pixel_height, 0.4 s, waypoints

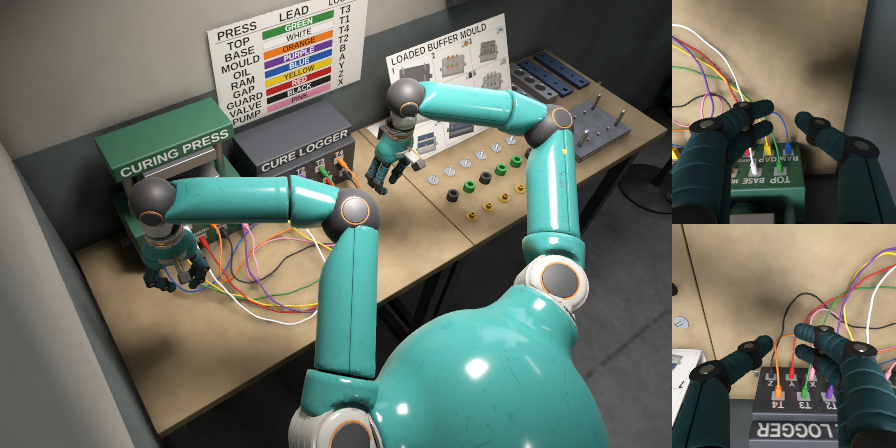R 153 844 796, -3 100 2, -76 -1 -65, 20, tips 0 -19 146, 12 18 147, -12 18 147. L -248 841 523, -1 100 2, -88 0 -47, 20, tips 0 19 145, 12 -18 146, -12 -18 146. Base. Camera 1025, 4 78 62, 100 -5 0

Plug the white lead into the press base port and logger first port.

R390180183500500499499t500500499i500500500m500500500 L179283187499500500500t500500500i500499500m500500500 B500500500
